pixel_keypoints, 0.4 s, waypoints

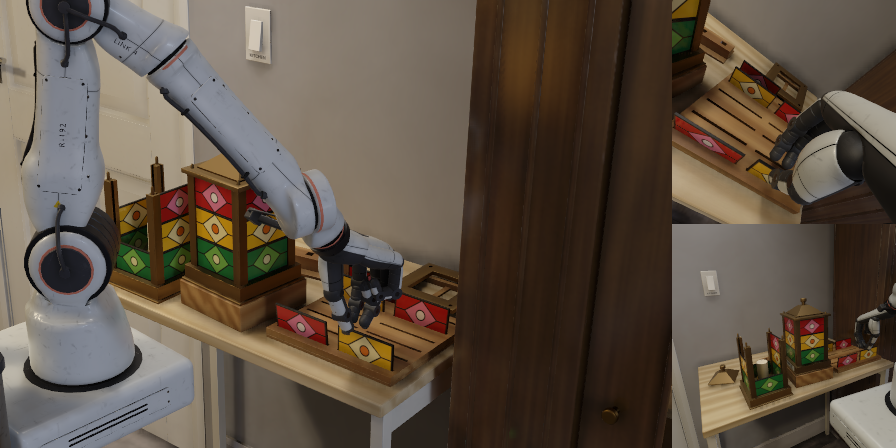R 28 152 1653, 3 90 43, 62 -35 70, 10, tips 21 51 176, 33 82 178, 9 81 178, -14 57 94, -30 56 84. Base. Camera 850, 1 -93 -38

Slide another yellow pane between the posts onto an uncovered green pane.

R514558505511660506520651504t500501500i500499500r500500500l500500499 B500500500
